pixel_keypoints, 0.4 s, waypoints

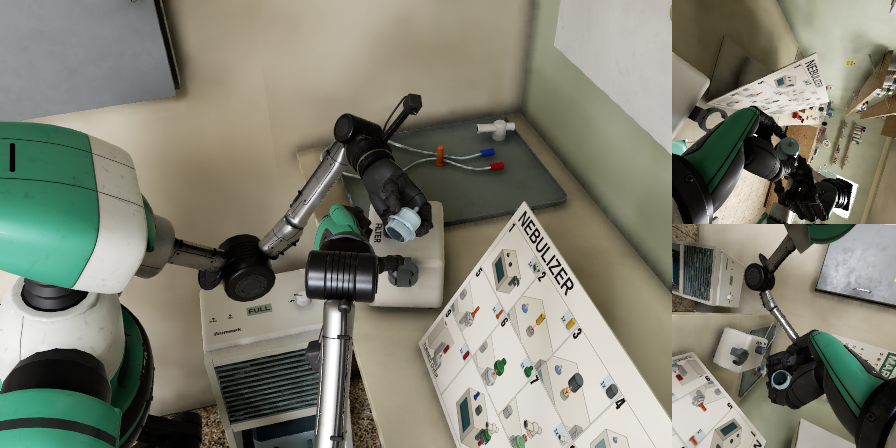R 52 36 900, 64 2 77, -72 -33 61, 33, tips 15 14 125, 15 80 125, 6 44 74, -10 40 66, -21 39 60. L 99 -8 950, -10 39 -91, -69 -69 -22, 17, tips 15 -25 124, 15 -69 125, 7 -45 63, -11 -42 56, -22 -42 51. Base. Camera 867, -7 -77 -64

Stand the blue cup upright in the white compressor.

R503506539574518537544498535t500501500i500500500m500500500r500500500l501500500 L570446500565483502575498498t501483496i502516496m500500500r500500500l501501501 B500500500
